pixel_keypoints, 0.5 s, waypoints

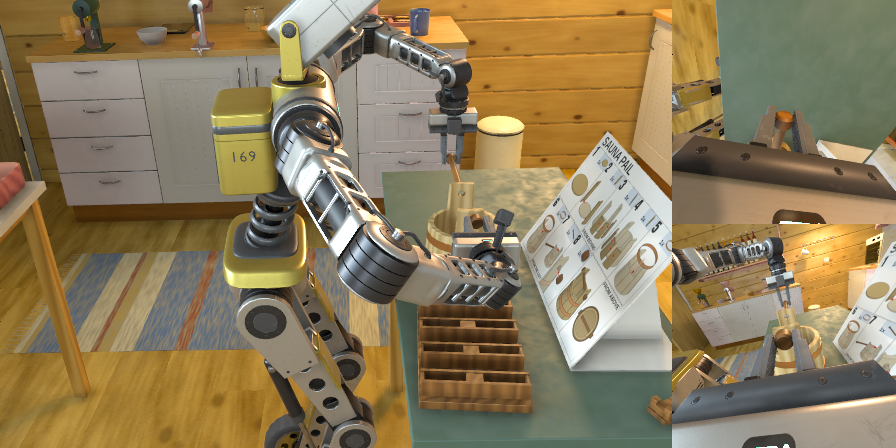R 264 -1 1225, 4 -47 88, 100 -1 -5, 24. L 280 -160 1595, 4 89 46, 100 -1 -5, 23. Base. Camera 1581, -4 -88 -47

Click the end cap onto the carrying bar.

R649547500633498499644498500 L622356431624430435615430434 B500500500
